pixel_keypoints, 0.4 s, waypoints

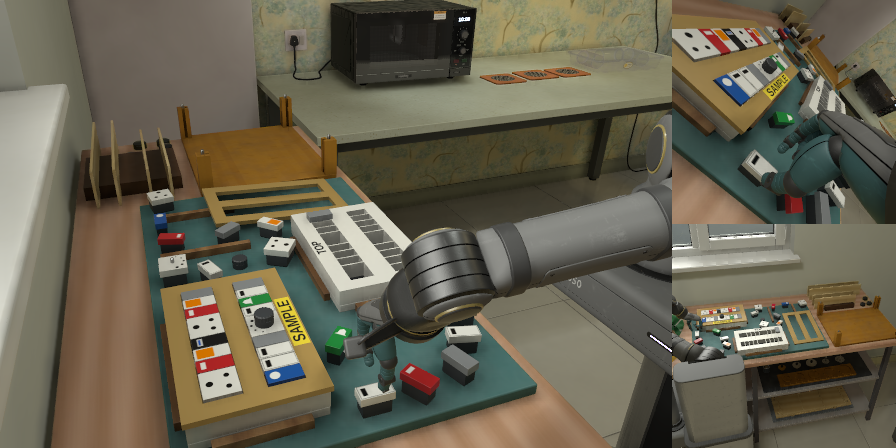R 45 163 641, 0 89 46, -31 -44 84, 17, tips 12 19 104, 13 60 105, 5 36 63. Base. Camera 1321, 0 -89 -46

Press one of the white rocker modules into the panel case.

R542608517545757513532719518t500499500i500500500m500500500
